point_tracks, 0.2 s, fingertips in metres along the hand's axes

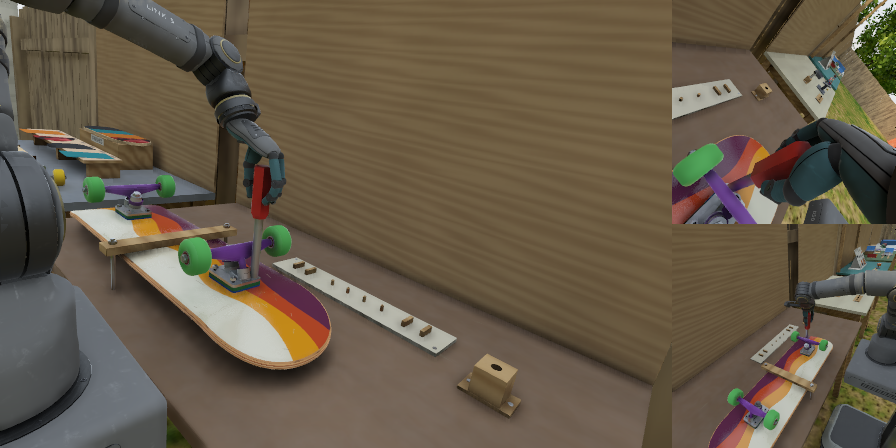R -120 -48 627, -13 95 27, 81 26 -52, 30, tips 13 18 105, 18 60 106, 3 61 105. Base. Camera 377, 14 -95 -28
0: (266.3, 115.7, 0.594)
1: (248.8, 189.6, 0.640)
2: (271.1, 196.6, 0.614)
3 thumb: (0.013, 0.018, 0.105)
4 index: (0.018, 0.060, 0.106)
5 middle: (0.003, 0.061, 0.105)
base: (0.000, 0.000, 0.000)

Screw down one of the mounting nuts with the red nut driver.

0: (265.8, 116.2, 0.592)
1: (241.0, 191.5, 0.624)
2: (277.9, 196.1, 0.627)
3 thumb: (0.013, 0.013, 0.105)
4 index: (0.018, 0.065, 0.106)
5 middle: (0.003, 0.065, 0.105)
